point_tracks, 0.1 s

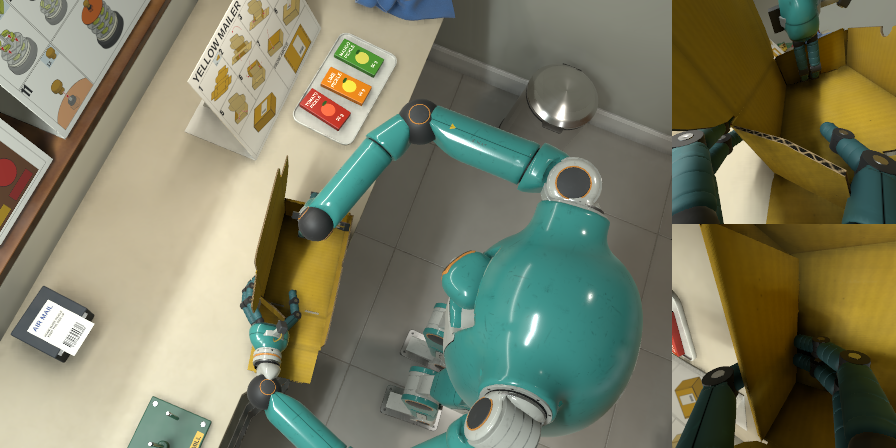R -62 -23 1647, -9 -9 99, -20 98 8, 14, tips 0 -13 144, 12 18 145, -12 17 145. L -142 150 1570, 3 -85 53, 86 29 42, 82, tips 0 49 145, 12 -50 147, -12 -50 147. Base. Camera 2390, 9 -33 -94
0: (311.8, 217.8, 1.528)
1: (310.4, 206.4, 1.645)
2: (307.6, 220.3, 1.648)
3: (0.000, -0.013, 0.144)
4: (0.012, 0.018, 0.145)
5: (-0.012, 0.017, 0.145)
10: (267.8, 339.4, 1.507)
11: (292.2, 295.0, 1.591)
12: (251.5, 283.8, 1.548)
13: (0.000, 0.049, 0.145)
14: (0.012, -0.050, 0.147)
15: (-0.012, -0.050, 0.147)
base: (0.000, 0.000, 0.000)

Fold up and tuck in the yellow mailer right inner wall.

0: (312.3, 217.1, 1.531)
1: (309.9, 209.2, 1.649)
2: (308.3, 217.5, 1.651)
3: (0.000, 0.005, 0.135)
4: (0.012, 0.005, 0.140)
5: (-0.012, 0.002, 0.139)
10: (270.4, 340.9, 1.521)
11: (301.1, 300.3, 1.616)
12: (248.3, 283.6, 1.558)
13: (0.000, 0.084, 0.136)
14: (0.012, -0.049, 0.146)
